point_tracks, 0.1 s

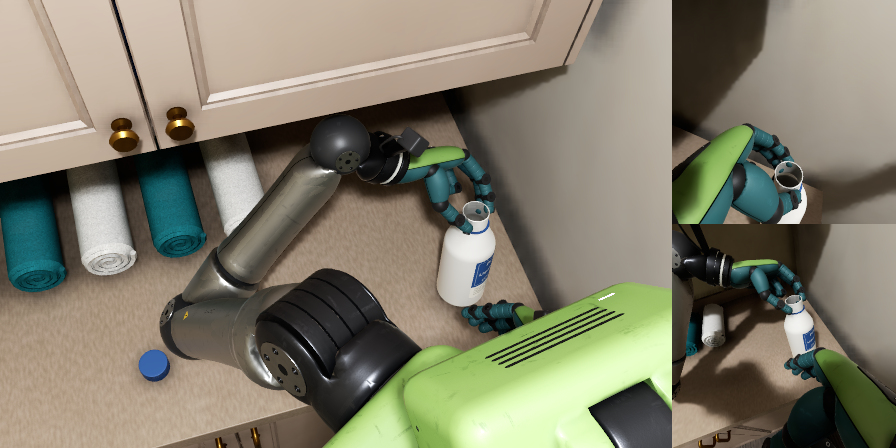R 158 153 869, -72 35 60, 27 -66 71, 96, tips 15 -12 123, 21 106 124, 4 106 125, -13 107 122, -28 104 102. L 186 -13 969, 55 77 33, -63 64 -44, 27, tips 16 -24 124, 24 -66 126, 6 -67 125, -10 -43 56, -22 -42 51. Camera 1894, 3 -50 -86
0: (555.3, 322.7, 0.797)
1: (458.8, 389.0, 0.828)
2: (472.1, 313.9, 0.910)
3: (0.015, -0.012, 0.123)
4: (0.021, 0.106, 0.124)
5: (0.004, 0.106, 0.125)
6: (-0.013, 0.107, 0.122)
7: (-0.028, 0.104, 0.102)
10: (427.9, 141.1, 0.929)
11: (463.5, 224.3, 0.958)
12: (482.6, 202.0, 0.979)
13: (0.016, -0.024, 0.124)
14: (0.024, -0.066, 0.126)
15: (0.006, -0.067, 0.125)
16: (-0.010, -0.043, 0.056)
17: (-0.022, -0.042, 0.051)

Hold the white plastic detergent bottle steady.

0: (574.9, 318.5, 0.794)
1: (477.6, 380.6, 0.838)
2: (493.4, 301.9, 0.911)
10: (425.2, 146.8, 0.925)
11: (459.2, 231.1, 0.949)
12: (475.2, 217.2, 0.962)
13: (0.021, -0.066, 0.105)
14: (0.020, -0.043, 0.117)
15: (0.005, -0.045, 0.115)
16: (-0.011, -0.044, 0.055)
